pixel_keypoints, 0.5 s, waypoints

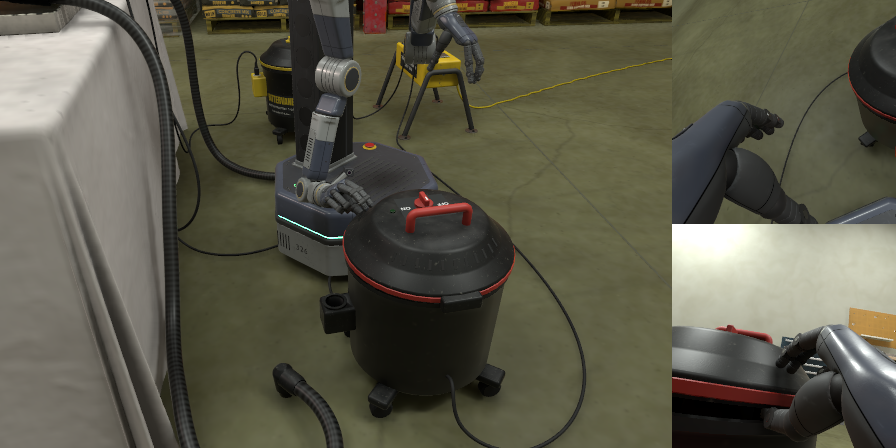R 71 -27 1267, 65 62 -44, -9 -51 -86, 45, tips 18 20 124, 23 79 126, 7 81 126, -10 40 66, -21 39 60. L 287 -377 1363, -13 87 47, -77 -38 51, 96, tips 15 12 123, 21 -106 124, 4 -106 125, -13 -107 122, -28 -104 102. Camera 1015, -1 -85 -52

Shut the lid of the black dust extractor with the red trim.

R483416509517470508516450513t498501499i500500500m500497500r500500500l500500501 L624198500592265500633282500
